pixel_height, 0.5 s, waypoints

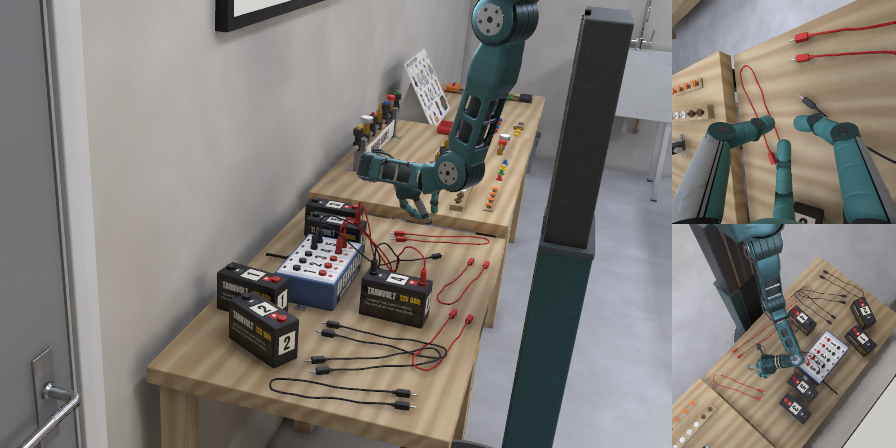R 293 768 1904, 50 83 25, -70 56 -45, 27, tips 0 -21 152, 19 11 152, -19 11 152. Base. Camera 888, 3 39 92, 100 -6 0

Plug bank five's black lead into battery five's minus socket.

R430242050508500497499t500499500i500501500m499500500 B500500500
